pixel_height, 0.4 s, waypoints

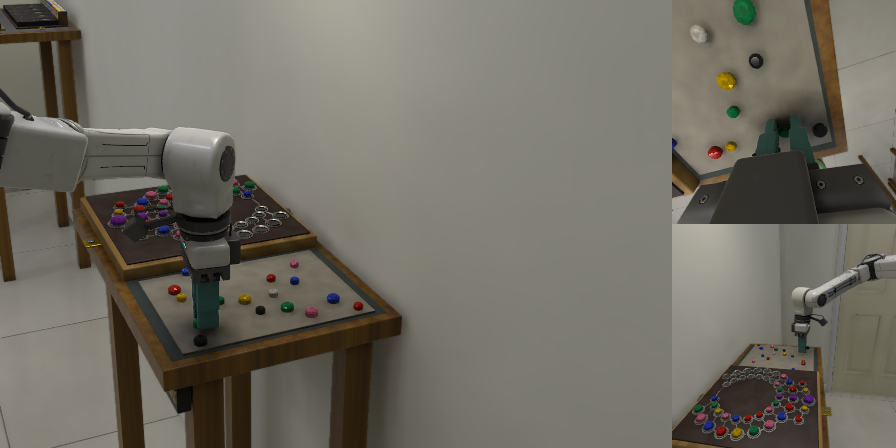R -157 582 1011, 0 100 0, 33 0 -94, 17. Base. Camera 600, 1 40 92, 100 -4 0

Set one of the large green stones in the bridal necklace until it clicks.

R204305030500500500483 B500500500
